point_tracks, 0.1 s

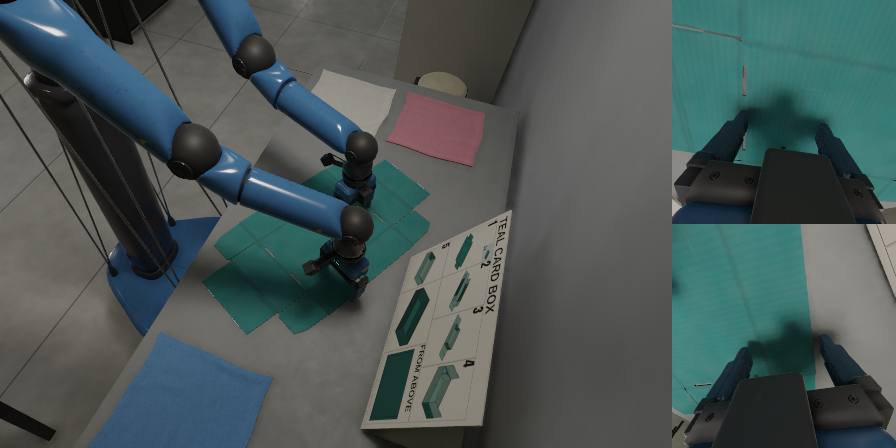R 10 127 1034, -11 55 83, 66 66 -36, 94. L 40 -32 1162, -6 59 80, -74 51 -43, 94. Base. Camera 934, 6 -60 -80
0: (346.0, 252.3, 0.935)
1: (323.0, 261.3, 1.055)
2: (356.1, 296.3, 1.014)
10: (355.1, 179.3, 1.065)
11: (334.0, 221.7, 1.137)
12: (366.3, 199.7, 1.186)
base: (0.000, 0.000, 0.000)

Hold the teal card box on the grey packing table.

0: (346.1, 252.2, 0.935)
1: (323.1, 261.2, 1.054)
2: (356.2, 296.2, 1.014)
10: (354.6, 180.4, 1.069)
11: (333.6, 222.6, 1.141)
12: (365.8, 200.6, 1.190)
